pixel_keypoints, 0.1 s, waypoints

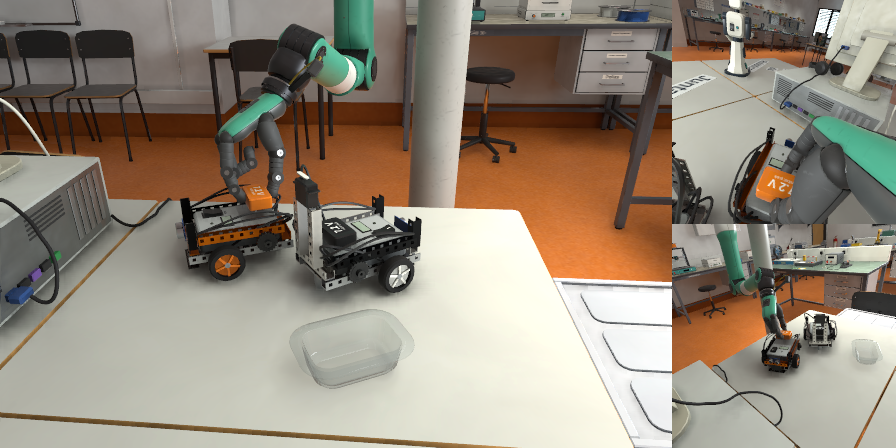R -141 -58 926, 13 98 13, -94 17 -30, 20, tips 21 28 153, 23 83 154, 9 56 78. Camera 479, -2 -90 -45

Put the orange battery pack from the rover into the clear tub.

R407342499425445497411448502t502523494i503478493m500500501
